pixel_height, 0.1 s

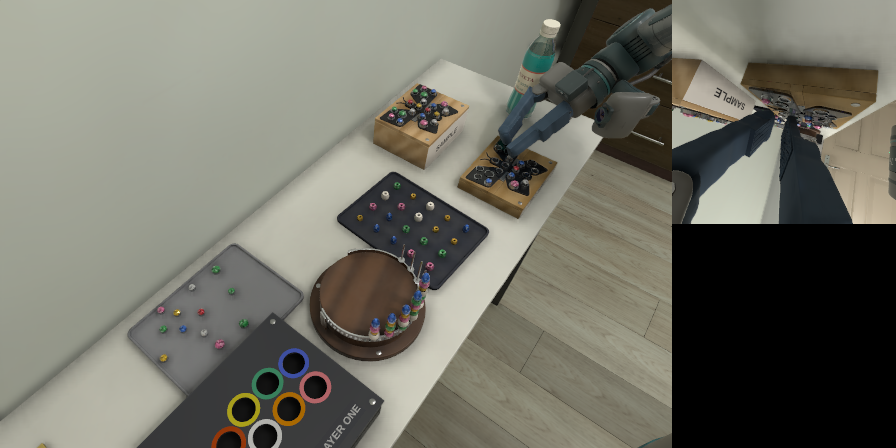R 292 510 575, -77 51 -40, 46 1 -89, 14. Base. Camera 565, 0 78 63, 100 0 0

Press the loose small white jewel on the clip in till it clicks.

R515138070500500499502 B500500500
